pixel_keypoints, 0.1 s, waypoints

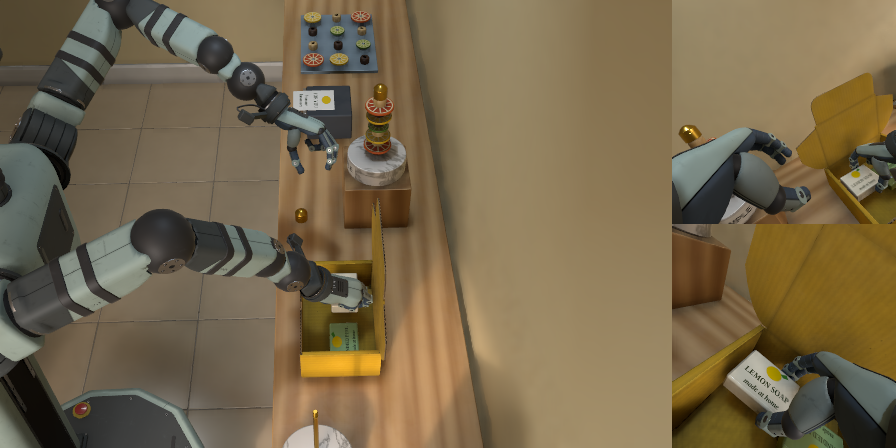R 16 148 1453, -1 43 90, 100 1 1, 46, tips 13 11 105, 19 69 105, 5 70 105, -9 36 47. L -41 -110 1412, 18 94 30, -98 15 11, 40, tips 13 -13 104, 20 -65 105, 5 -65 105, -8 -34 56. Base. Camera 1219, 0 -68 -74

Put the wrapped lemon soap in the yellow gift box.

R507583505492616505519616505t501527494i499488499m500487497r500500500 L466319500t500500500i500499501m500499500r500500500 B500500500
